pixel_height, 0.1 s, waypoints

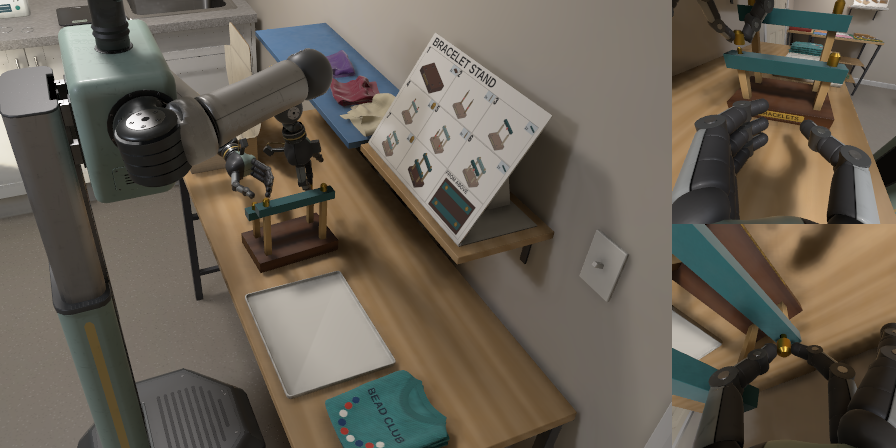R -40 953 1395, 23 97 1, 11 -4 99, 14, tips 0 -16 145, 23 102 130, 0 15 145, -23 102 130. L -184 1023 1459, 56 26 -79, -82 0 -58, 36, tips 0 28 144, 23 -26 147, 0 -26 146, -23 -26 146. Base. Camera 1113, 2 61 79, 100 -3 0

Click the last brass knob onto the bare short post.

R308184157500500500486t500504499i500499501m500493497r500499500 L258190090499500500501t500501500i500500500m500501500r500501500 B500500500
